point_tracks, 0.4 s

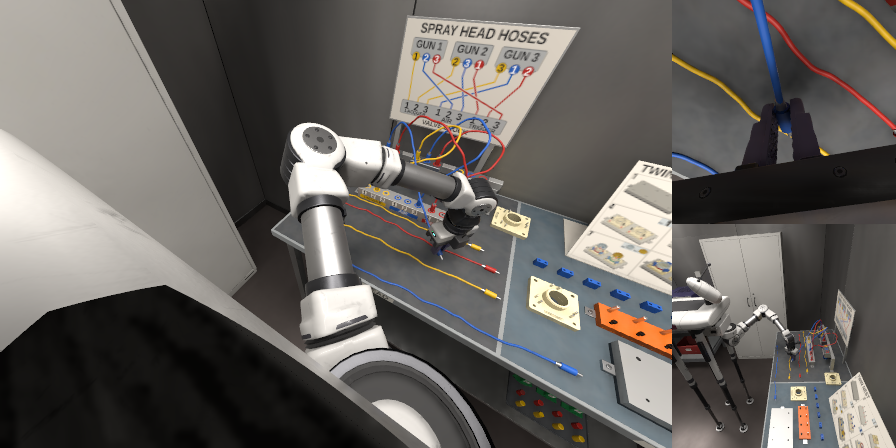R 302 74 662, 1 59 81, 96 -25 17, 13. Base. Camera 596, 0 -67 -75
0: (454.4, 224.4, 0.565)
1: (432.2, 249.5, 0.659)
2: (442.2, 246.5, 0.665)
base: (0.000, 0.000, 0.000)

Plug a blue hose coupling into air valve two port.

0: (439.4, 220.4, 0.551)
1: (425.1, 240.4, 0.657)
2: (432.2, 239.4, 0.655)
